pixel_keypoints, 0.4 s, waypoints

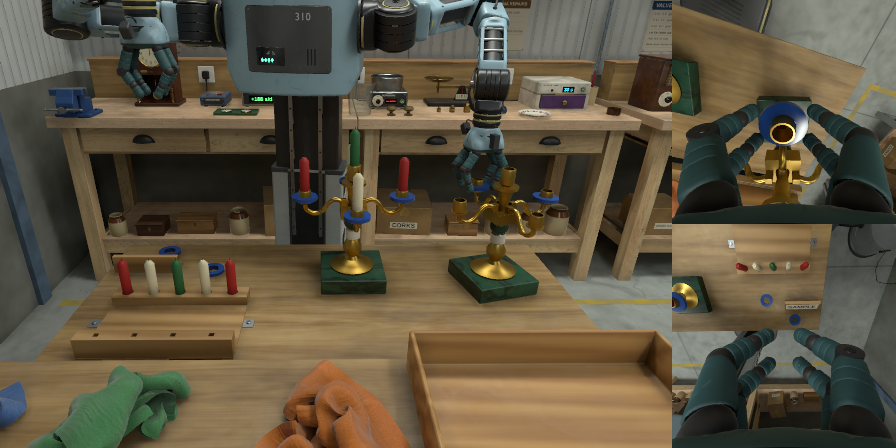R -365 -267 942, -1 91 42, -100 0 -1, 19, tips 18 -18 131, 19 18 131, -19 18 131, -19 -17 131. L 329 -94 1099, -1 92 39, 96 -10 27, 48, tips 19 32 131, 19 -33 131, -19 -31 131, -19 30 131. Base. Camera 574, 1 -91 -42

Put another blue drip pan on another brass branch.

R307210506331307505304307505t500488500i500512500m500512500r500488500 L647355496655430497626434496t500503500i500499500m500497500r500505500 B500500500
